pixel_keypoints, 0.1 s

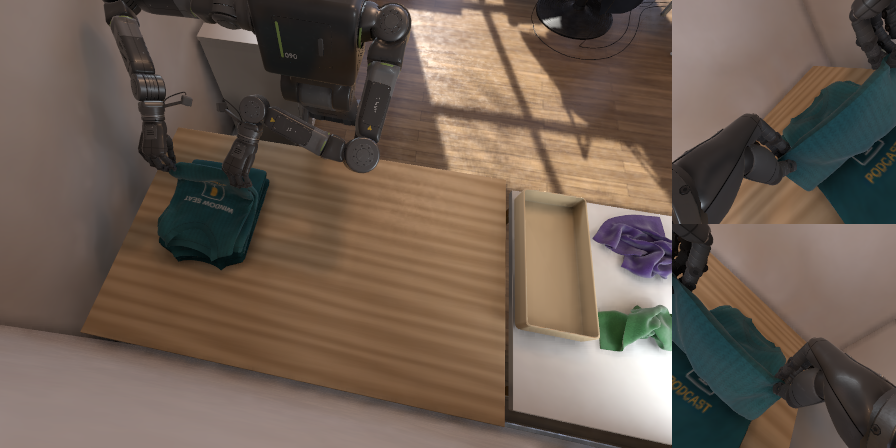R -495 -175 1038, 1 54 84, -4 84 -54, 0, tips 16 36 125, 20 52 126, 3 51 126, -13 47 122, -28 49 109. L -285 -128 1016, -6 53 85, 47 -74 49, 4, tips 17 -33 125, 22 -52 126, 5 -52 127, -13 -47 122, -27 -49 110. Base. Camera 1070, -1 -40 -92

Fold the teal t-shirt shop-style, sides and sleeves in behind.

R313369479332412479331417484t504539480i498477489m502488493r500501500l500500500 L392393479402434480399439484t503459480i496524488m500515492r500499500l500500500 B500500500
